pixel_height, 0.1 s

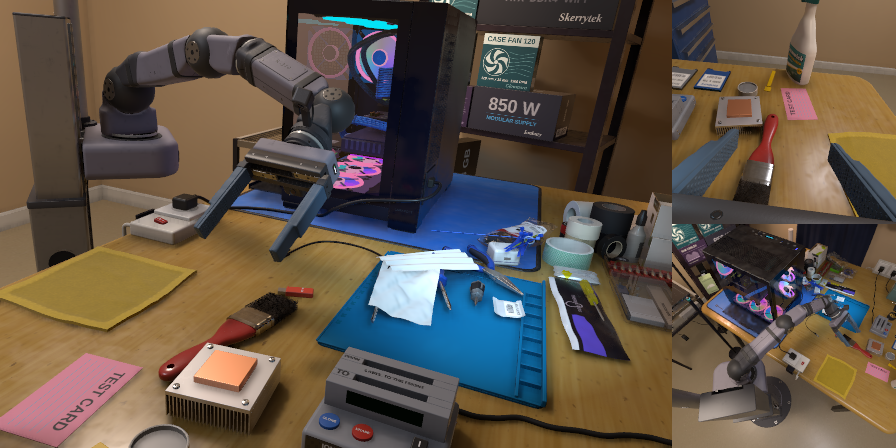R -107 250 617, -40 54 -74, -88 0 48, 113. Camera 366, 3 34 94, 100 -8 0

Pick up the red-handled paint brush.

R239249097
